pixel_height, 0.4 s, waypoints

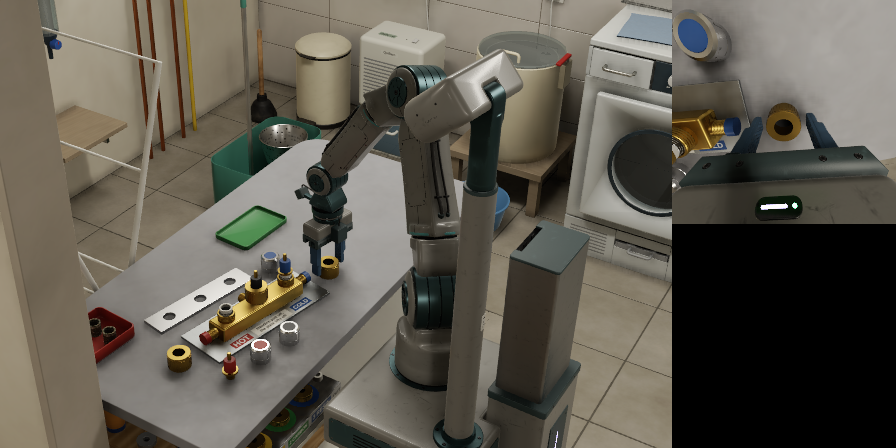R -14 1359 1908, 1 100 -1, 69 0 72, 62. Base. Camera 1387, 0 55 84, 100 0 0

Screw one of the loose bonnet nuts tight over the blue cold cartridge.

R327266018500500500500 B500500500
